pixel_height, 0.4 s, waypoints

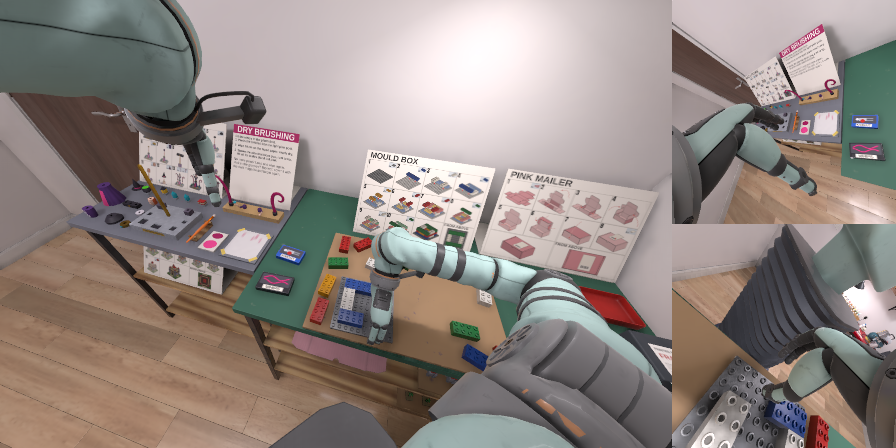R 125 532 227, -1 100 -1, -29 -1 -96, 43, tips 12 11 104, 18 67 105, 3 67 105. L -186 197 299, 0 100 0, 52 0 -86, 81, tips 13 10 103, 18 -89 104, 3 -90 105. Base. Camera 595, 4 67 74, 100 -5 0

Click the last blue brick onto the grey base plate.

R440340063499523499500t500500500i500499500m500500500 L209182398 B500500500
